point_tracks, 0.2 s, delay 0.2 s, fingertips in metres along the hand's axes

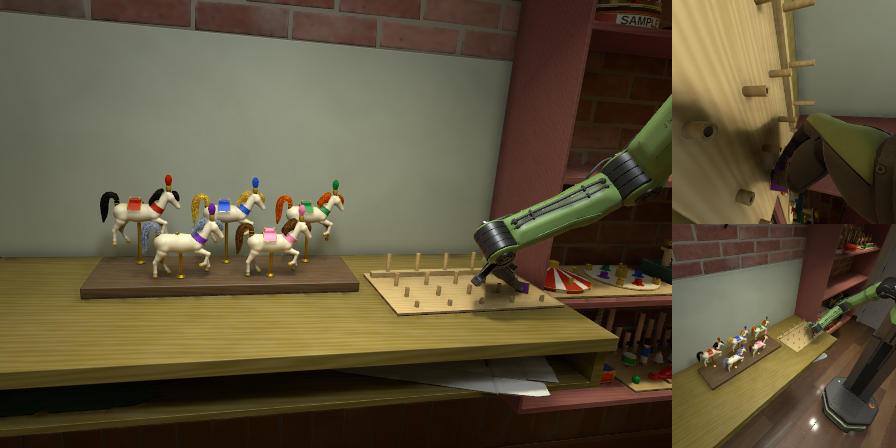R 420 141 1125, 69 63 35, -23 -27 94, 3, tips 15 34 124, 16 61 125, 6 44 72, -10 40 64. Base. Camera 412, 7 -97 -25
0: (483.4, 252.0, 1.082)
1: (516.1, 284.8, 1.114)
2: (510.3, 281.0, 1.135)
3 thumb: (0.015, 0.034, 0.124)
4 index: (0.016, 0.061, 0.125)
5 middle: (0.006, 0.044, 0.072)
6 ring: (-0.010, 0.040, 0.064)
base: (0.000, 0.000, 0.000)

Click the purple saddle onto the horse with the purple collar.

0: (483.4, 252.1, 1.082)
1: (515.7, 284.5, 1.115)
2: (510.7, 281.3, 1.134)
3 thumb: (0.016, 0.044, 0.121)
4 index: (0.017, 0.053, 0.122)
5 middle: (0.006, 0.044, 0.067)
6 ring: (-0.010, 0.040, 0.059)
